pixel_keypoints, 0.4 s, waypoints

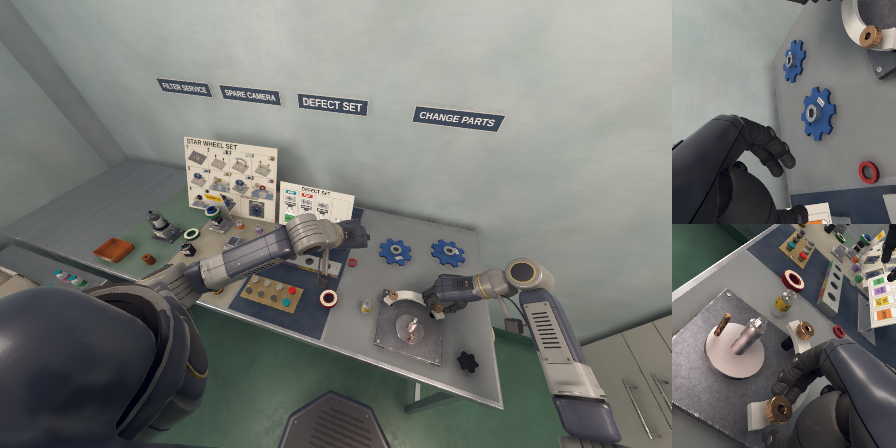R 292 238 637, -1 68 73, -95 -23 19, 27, tips 15 26 124, 23 68 125, 6 68 125, -10 41 66, -22 39 59. L 38 57 662, -8 15 99, -99 10 -9, 35, tips 15 -22 125, 24 -72 125, 7 -72 125, -10 -40 66, -21 -39 60. Base. Camera 1576, 0 -68 -73

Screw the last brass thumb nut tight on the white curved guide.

R617592501607621512594624488t500503500i500495500m500495500r500500500l500500500 L518522501503528501521526501t500500500m500500500r500501499l500500500 B500500500
